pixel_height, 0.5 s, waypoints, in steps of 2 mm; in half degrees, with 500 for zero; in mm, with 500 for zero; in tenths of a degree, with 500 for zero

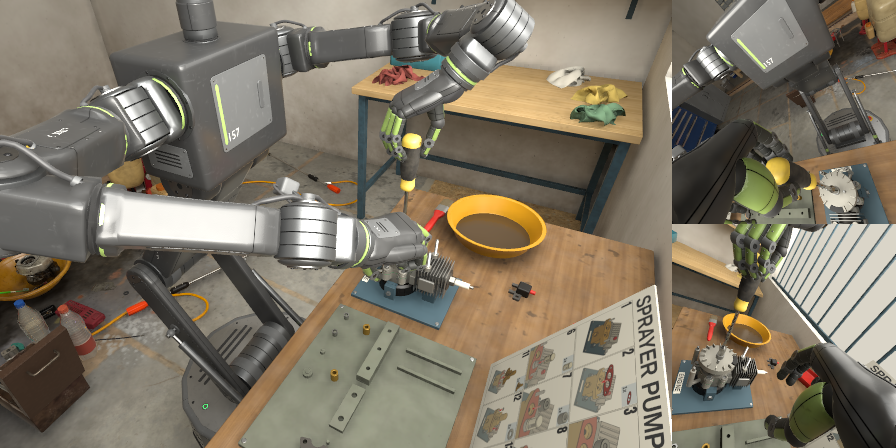R 77 433 480, 18 94 30, 84 -31 45, 46, tips 15 16 124, 23 77 125, 6 77 125, -10 40 66, -22 39 59. L 120 334 656, -1 100 -1, 99 0 -16, 24, tips 16 -27 124, 21 -65 126, 3 -67 126, -13 -60 121, -28 -61 109. Base. Camera 1476, -1 60 80, 100 2 0

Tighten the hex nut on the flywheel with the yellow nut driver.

R392262521500500500499i501500501m501500500r500500499l500500500 L410148571501500500525t500513500i499486500m501489500r500484500l500483500 B500500500
